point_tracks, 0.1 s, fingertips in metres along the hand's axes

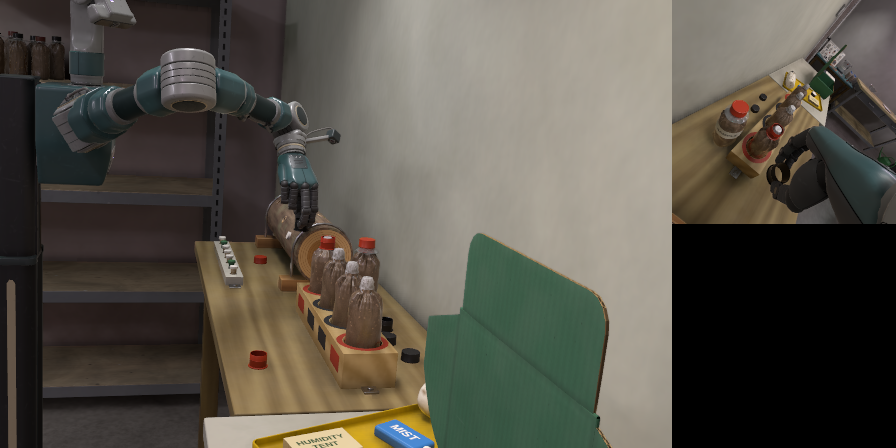R -70 -7 1552, -8 98 20, 33 22 -92, 21, tips 15 27 124, 23 63 125, 6 64 125, -10 42 56, -22 41 51. Base. Camera 489, 7 -98 -20
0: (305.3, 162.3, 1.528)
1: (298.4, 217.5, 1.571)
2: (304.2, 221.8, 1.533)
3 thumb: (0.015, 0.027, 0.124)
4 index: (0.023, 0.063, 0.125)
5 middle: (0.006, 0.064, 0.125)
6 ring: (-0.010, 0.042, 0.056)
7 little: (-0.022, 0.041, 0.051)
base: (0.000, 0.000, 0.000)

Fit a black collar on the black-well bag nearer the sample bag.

0: (316.6, 157.2, 1.480)
1: (310.2, 215.2, 1.516)
2: (314.1, 217.9, 1.491)
3 thumb: (0.016, 0.044, 0.119)
4 index: (0.022, 0.054, 0.122)
5 middle: (0.006, 0.056, 0.122)
6 ring: (-0.011, 0.042, 0.056)
7 little: (-0.021, 0.041, 0.051)
